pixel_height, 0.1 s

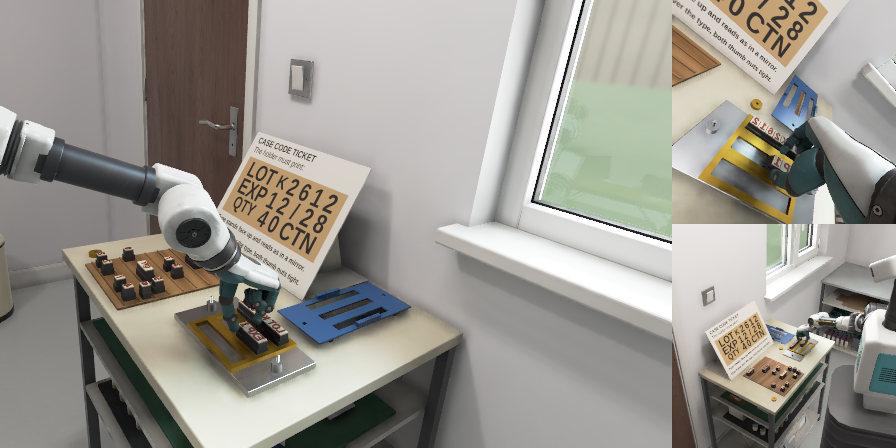R -102 409 656, 1 100 0, 75 0 67, 16, tips 16 25 124, 15 67 125, 7 45 64, -10 43 57, -22 41 51. Base. Camera 458, 4 33 94, 99 -11 0

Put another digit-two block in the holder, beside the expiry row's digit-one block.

R235305066500500500506t500497500i499506499m500500506r500498504l501499504 B500500500
